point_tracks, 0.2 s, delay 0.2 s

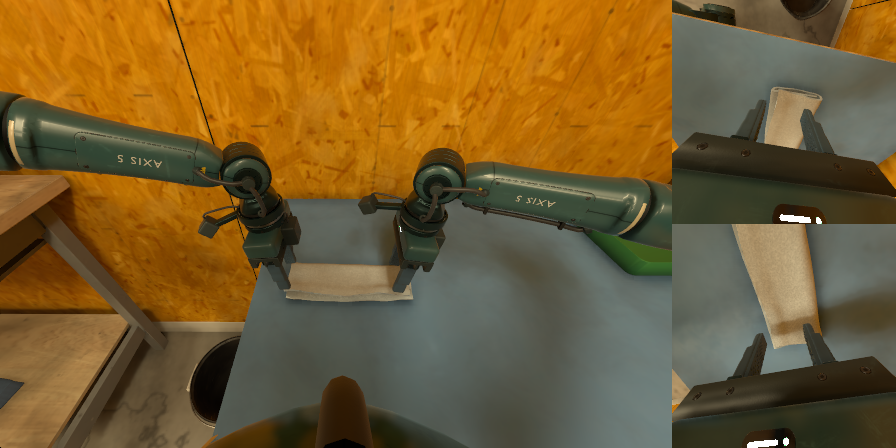R 115 91 492, -12 75 65, 6 -65 76, 52. L -91 85 483, 15 75 64, 5 -66 75, 49. Base. Camera 1245, 0 -76 -65
0: (417.2, 223.6, 0.414)
1: (398.9, 287.5, 0.464)
2: (394.3, 257.1, 0.519)
10: (265.1, 219.5, 0.406)
11: (289.2, 254.8, 0.510)
12: (282.0, 284.5, 0.457)
base: (0.000, 0.000, 0.000)

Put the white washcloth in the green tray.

0: (390.2, 214.1, 0.411)
1: (378.4, 280.0, 0.461)
2: (376.0, 250.3, 0.516)
10: (220.6, 205.8, 0.384)
11: (254.6, 246.4, 0.486)
12: (243.8, 275.1, 0.436)
